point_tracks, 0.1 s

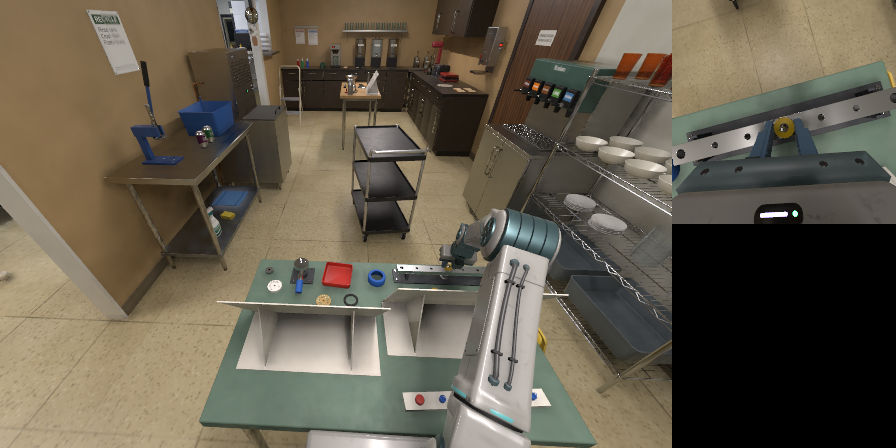R 430 156 981, 7 50 86, 97 15 -17, 29. Base. Camera 795, 0 -80 -61
0: (458.9, 251.1, 0.878)
1: (441.5, 262.9, 0.985)
2: (455.0, 265.2, 0.977)
base: (0.000, 0.000, 0.000)

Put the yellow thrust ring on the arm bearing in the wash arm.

0: (458.0, 253.3, 0.884)
1: (444.7, 265.4, 0.989)
2: (450.2, 266.3, 0.985)
